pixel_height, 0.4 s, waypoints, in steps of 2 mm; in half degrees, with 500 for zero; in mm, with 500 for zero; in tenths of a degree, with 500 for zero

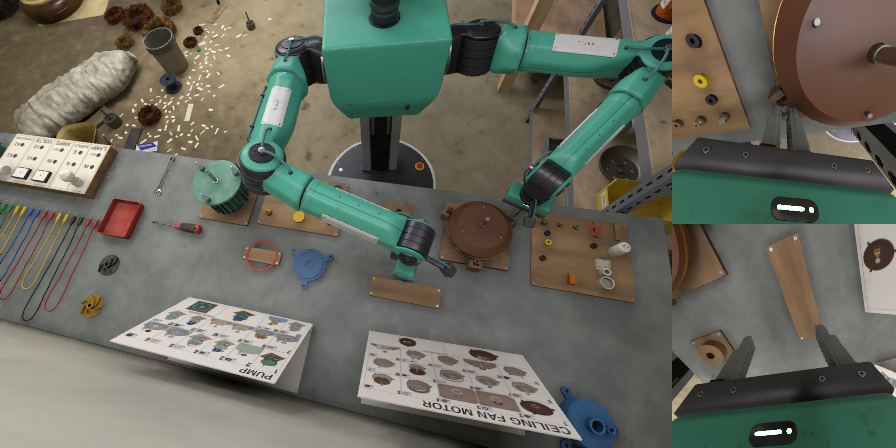R 89 876 230, 0 100 0, -38 0 -93, 80. L 425 956 401, -1 100 0, -85 -1 53, 9. Base. Camera 1810, -11 92 38, 99 12 0

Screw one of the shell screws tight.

R406266467 L515214427499579500497
